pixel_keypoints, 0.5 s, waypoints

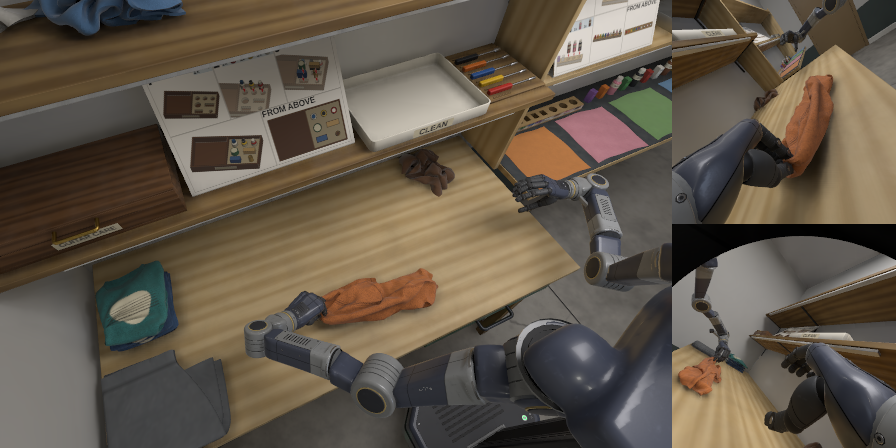R 561 -62 1088, -85 40 35, -51 -40 -76, 69, tips 15 5 124, 21 89 125, 4 89 125, -12 90 122, -27 89 109. L -43 258 1036, 26 31 91, -66 75 -7, 0, tips 14 -40 125, 23 -52 126, 3 -48 125, -12 -47 122, -28 -48 109. Base. Camera 1063, -1 -55 -84

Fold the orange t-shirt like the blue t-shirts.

R724442500684479503681457497t500500500i500500500m500500500r500500500l500500500 L471624500482634500486626500t506462478i495525488m501510494r500500500l500500500 B500500500
